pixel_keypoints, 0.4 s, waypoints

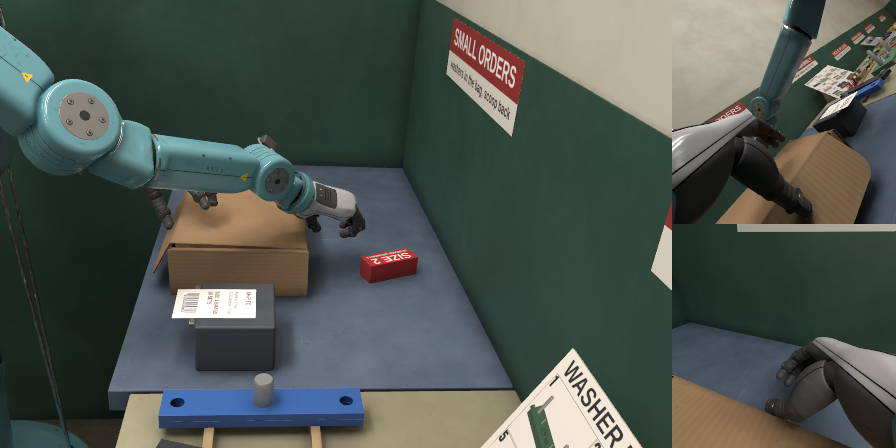R -9 4 1159, -5 47 88, 100 1 6, 31, tips 15 24 125, 21 69 125, 4 69 125. L -242 -19 1088, 46 88 9, -74 33 59, 89, tips 12 3 125, 21 -101 125, 4 -101 125. Base. Camera 561, 7 -90 -42

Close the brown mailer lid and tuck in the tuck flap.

R494451502473504502509504502t500488500i500499500m500499500 L313385502330501504372463498t495505496i500490496m500490497 B500500500
